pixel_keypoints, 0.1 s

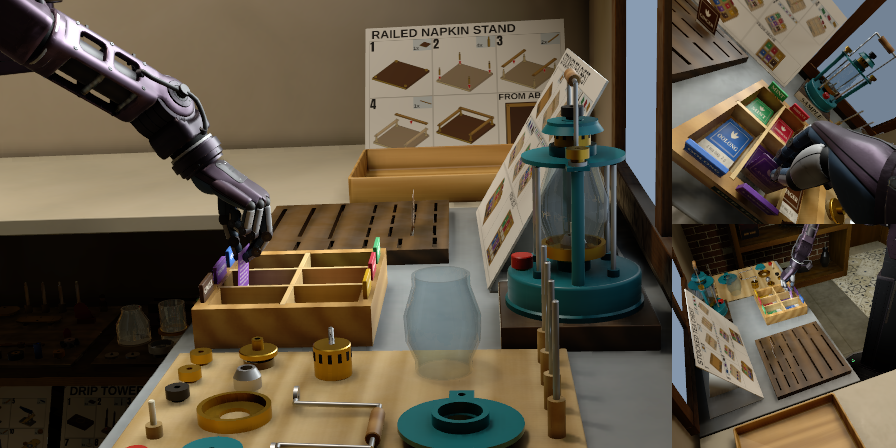R -113 34 1381, -1 97 23, 99 4 -12, 0, tips 13 33 105, 20 45 106, 5 45 105, -9 35 48, -18 35 44. Base. Camera 1263, -6 -97 -24

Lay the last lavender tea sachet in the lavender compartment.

R412399498399539500415541500t502509497i499496499m500496498r500500500l500500500 B500500500
